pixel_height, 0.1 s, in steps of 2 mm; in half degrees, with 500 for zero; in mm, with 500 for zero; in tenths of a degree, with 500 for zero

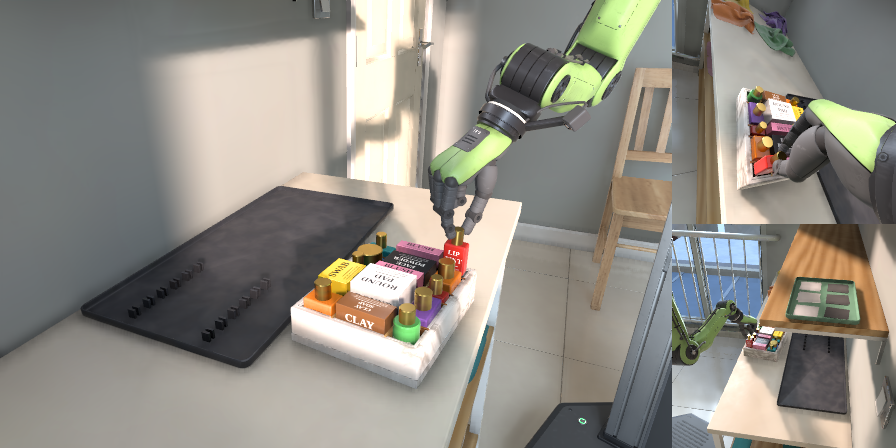R 164 286 614, -3 100 3, -91 -2 -42, 5, tips 15 31 124, 16 58 126, 7 45 63, -10 43 56. Base. Camera 1189, -1 41 91, 100 1 0

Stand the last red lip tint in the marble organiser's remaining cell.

R456230449500500500495t502511497i501489496m500500500r500500500 B500500500
